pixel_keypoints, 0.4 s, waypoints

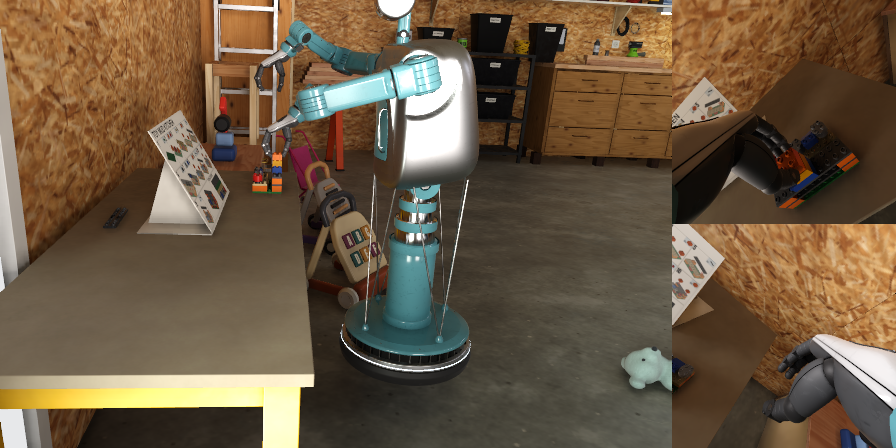R -238 -496 2097, -5 95 31, -100 -4 -3, 46, tips 15 16 124, 21 78 125, 4 77 125. L -199 -240 1957, -6 95 31, 99 1 14, 26, tips 13 -27 124, 20 -67 125, 4 -68 125. Base. Camera 1223, 5 -95 -31

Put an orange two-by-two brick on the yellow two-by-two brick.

R435245500441297500426295500t500500500i501500501m500500500 L442347502446400501436399503t505472490i500518494m501509496 B500500501
